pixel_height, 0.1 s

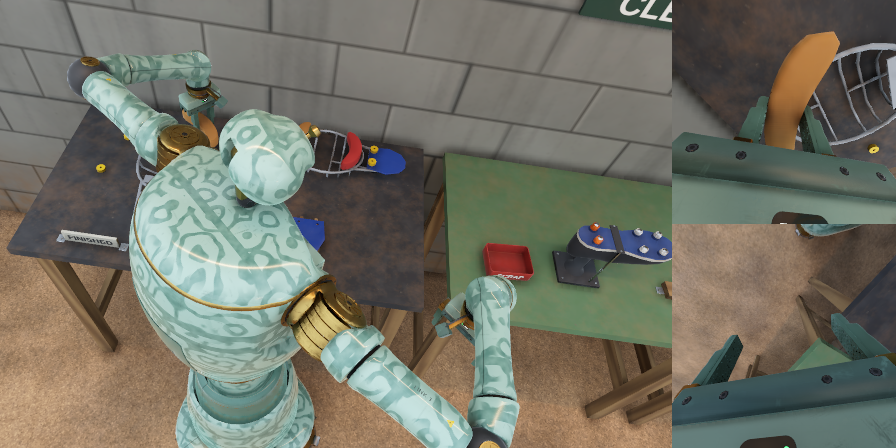R 379 1012 437, -1 100 0, -65 -1 76, 110. L -284 1077 1122, 0 100 -1, -74 -1 -67, 38. Base. Camera 1218, 9 81 58, 99 -11 0

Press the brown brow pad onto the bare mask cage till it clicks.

R456339205 L191120141500465500490 B500500500
